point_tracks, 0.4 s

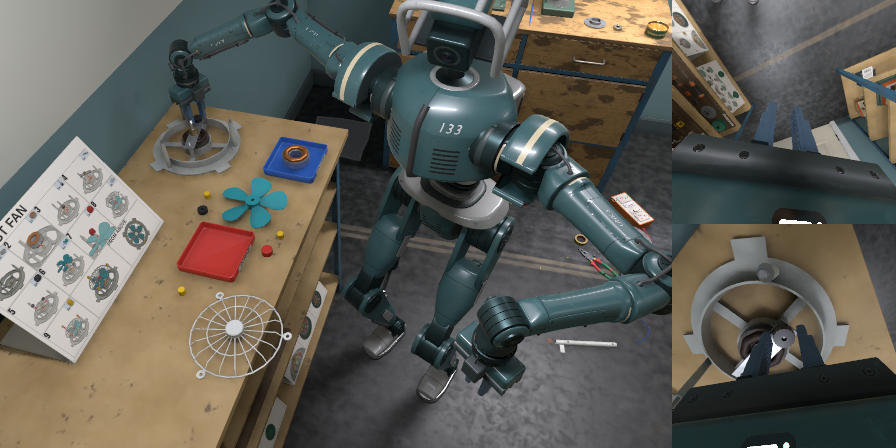R -417 -321 1618, 1 66 75, 63 -59 51, 34. L 253 283 966, 2 66 75, 59 60 -54, 20. Base. Camera 1065, -2 -66 -75
0: (187.1, 81.3, 1.528)
1: (188.9, 120.0, 1.604)
2: (202.5, 111.3, 1.631)
10: (490.1, 348.9, 0.875)
11: (485.1, 389.9, 0.955)
12: (468.7, 372.9, 0.976)
base: (0.000, 0.000, 0.000)

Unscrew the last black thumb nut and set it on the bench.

0: (186.9, 81.3, 1.528)
1: (186.9, 115.6, 1.619)
2: (204.6, 115.8, 1.616)
10: (490.1, 348.9, 0.875)
11: (485.1, 389.9, 0.955)
12: (468.7, 373.0, 0.976)
